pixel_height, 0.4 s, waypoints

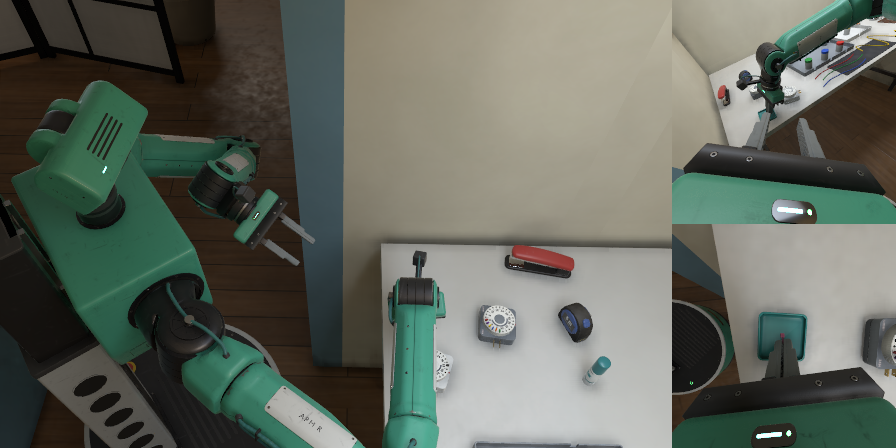R 168 1193 606, 13 94 30, 99 -14 2, 1. L -73 987 642, 80 41 -44, -58 36 -73, 40. Camera 1214, 0 82 58, 100 1 0

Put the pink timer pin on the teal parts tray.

R416314021500500500516 L300249227500500500500
